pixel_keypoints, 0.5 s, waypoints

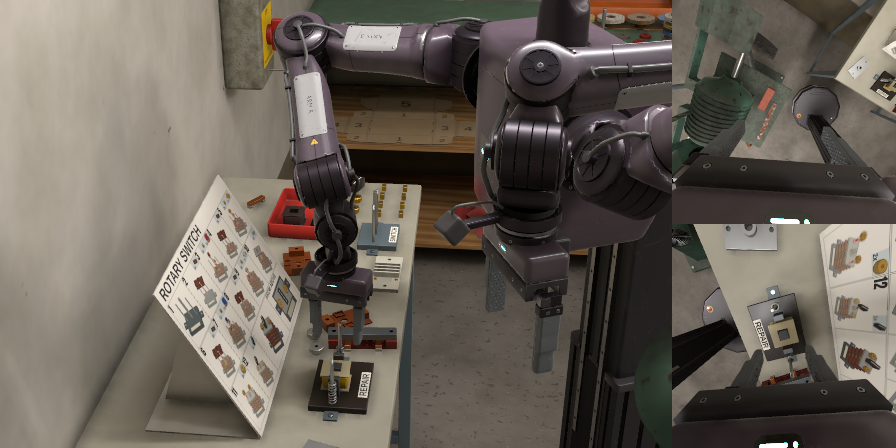R 3 182 1691, 2 88 47, -95 -13 27, 60. L 197 114 1096, 2 88 48, -27 -45 85, 110. Base. Camera 1068, -2 -88 -47

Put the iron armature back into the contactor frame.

R520532552525640538515604564 L687510502 B500499500
